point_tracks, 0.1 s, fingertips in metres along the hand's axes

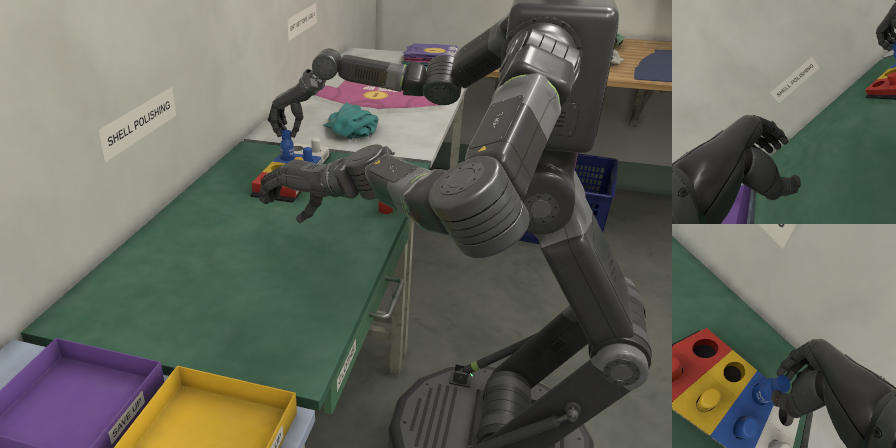R -137 -253 1769, -5 86 51, -98 -13 12, 22, tips 15 27 124, 21 64 126, 4 65 125, -12 58 122, -27 60 109. L -90 -35 1212, -40 63 66, 75 65 -16, 51, tips 15 -14 124, 21 -80 126, 4 -79 126, -12 -80 121, -28 -82 109. Base. Camera 1553, -1 -87 -50
0: (285.4, 88.8, 1.708)
1: (292.5, 131.8, 1.767)
2: (277.6, 130.2, 1.772)
3 thumb: (0.015, 0.027, 0.124)
4 index: (0.021, 0.064, 0.126)
5 middle: (0.004, 0.065, 0.125)
6 ring: (-0.012, 0.058, 0.122)
7 little: (-0.027, 0.060, 0.109)
10: (311.6, 159.5, 1.133)
11: (301.3, 216.3, 1.206)
12: (273.6, 192.1, 1.218)
13 thumb: (0.015, -0.014, 0.124)
14 index: (0.021, -0.080, 0.126)
15 middle: (0.004, -0.079, 0.126)
16 ring: (-0.012, -0.080, 0.121)
17 little: (-0.028, -0.082, 0.109)
base: (0.000, 0.000, 0.000)

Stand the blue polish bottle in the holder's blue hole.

0: (285.4, 88.8, 1.709)
1: (293.1, 132.0, 1.766)
2: (276.9, 130.2, 1.772)
3 thumb: (0.015, 0.026, 0.124)
4 index: (0.021, 0.067, 0.126)
5 middle: (0.004, 0.068, 0.125)
6 ring: (-0.012, 0.062, 0.122)
7 little: (-0.027, 0.063, 0.109)
10: (311.7, 159.6, 1.133)
11: (301.2, 216.3, 1.206)
12: (273.6, 192.1, 1.218)
13 thumb: (0.015, -0.013, 0.124)
15 middle: (0.004, -0.080, 0.126)
16 ring: (-0.012, -0.081, 0.121)
17 little: (-0.027, -0.082, 0.109)
